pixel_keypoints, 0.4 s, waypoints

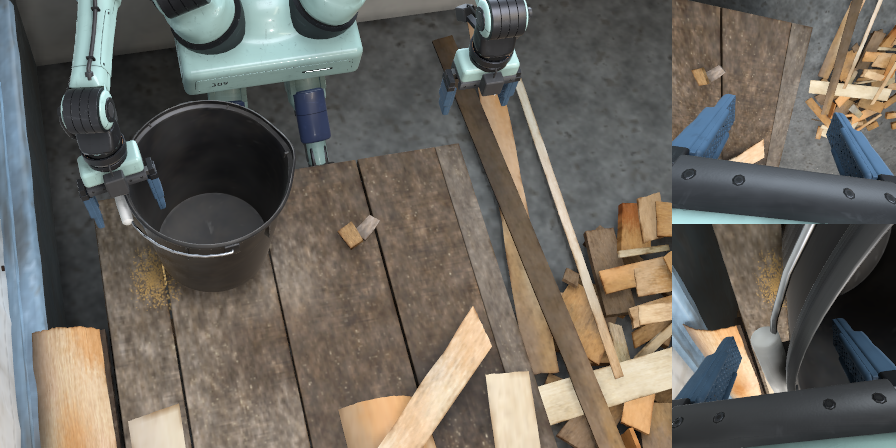R -341 -26 1678, 12 64 76, 95 -31 11, 94. L 234 -211 1725, -7 46 89, 97 -16 16, 94. Camera 2489, 7 -46 -89

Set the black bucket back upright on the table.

R253331456 L650251500
